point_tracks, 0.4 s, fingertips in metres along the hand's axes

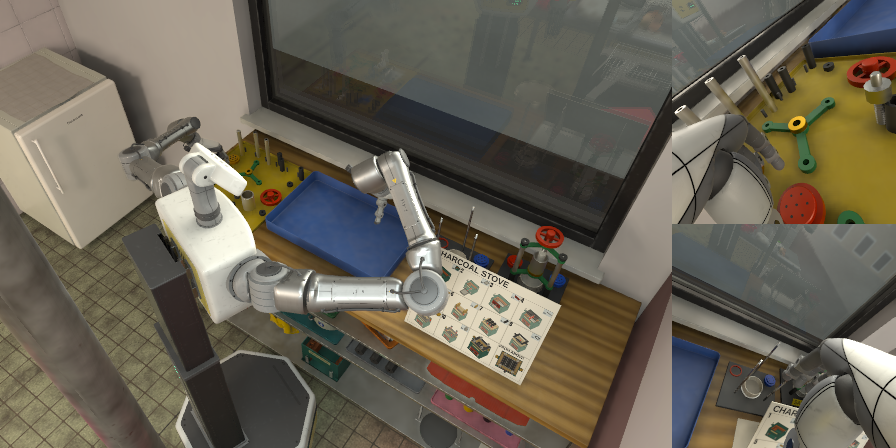R 165 -41 1597, 1 68 74, 82 -43 38, 104, tips 9 -10 133, 25 112 135, 7 113 135, -11 113 131. L -513 -246 2362, 7 76 64, -91 30 -27, 47, tips 12 -7 134, 16 -95 136, 7 -47 80, -11 -44 71. Base. Camera 2407, -1 -67 -74
0: (394.7, 178.5, 1.508)
1: (374.8, 217.8, 1.573)
2: (408.0, 200.1, 1.620)
3 thumb: (0.009, -0.010, 0.133)
4 index: (0.025, 0.112, 0.135)
5 middle: (0.007, 0.113, 0.135)
6 ring: (-0.011, 0.113, 0.131)
10: (210.0, 141.8, 2.285)
11: (208.3, 167.9, 2.353)
12: (223.4, 163.6, 2.371)
13 thumb: (0.012, -0.007, 0.134)
14 index: (0.016, -0.095, 0.136)
15 middle: (0.007, -0.047, 0.080)
16 ring: (-0.011, -0.044, 0.071)
base: (0.000, 0.000, 0.000)

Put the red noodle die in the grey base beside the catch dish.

0: (394.7, 178.4, 1.508)
1: (374.8, 217.8, 1.573)
2: (408.0, 200.1, 1.620)
10: (210.2, 143.8, 2.293)
11: (208.5, 169.7, 2.361)
12: (223.6, 165.4, 2.379)
13 thumb: (0.012, -0.008, 0.134)
14 index: (0.016, -0.094, 0.136)
15 middle: (0.007, -0.047, 0.081)
